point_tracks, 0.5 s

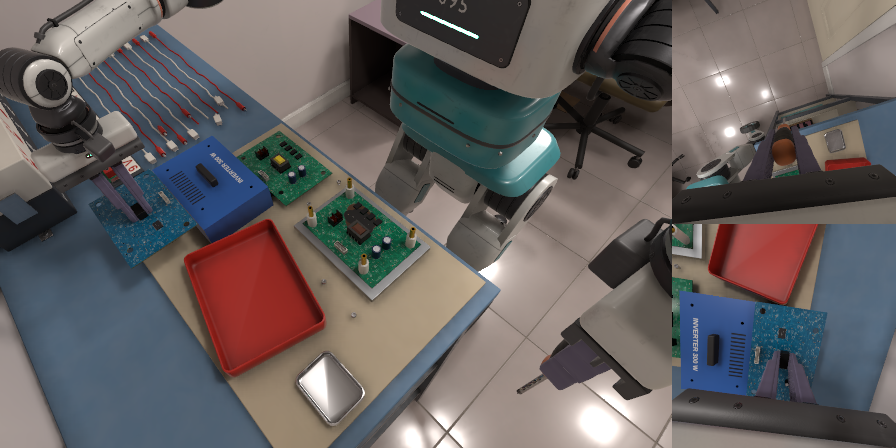R -346 -25 666, 6 57 82, -74 58 -35, 15. L 213 122 342, 5 57 82, -85 46 -26, 29. Base. Camera 614, -5 -57 -82
0: (97.6, 159.9, 0.568)
1: (145.8, 202.8, 0.672)
2: (127.2, 214.1, 0.660)
10: (659.0, 308.0, 0.244)
11: (553.6, 374.8, 0.336)
12: (590.9, 344.6, 0.349)
base: (0.000, 0.000, 0.000)

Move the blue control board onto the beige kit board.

0: (109.0, 184.8, 0.614)
1: (148.1, 223.8, 0.716)
2: (138.2, 230.0, 0.709)
10: (659.2, 308.2, 0.243)
11: (565.0, 365.7, 0.339)
12: (580.3, 353.3, 0.345)
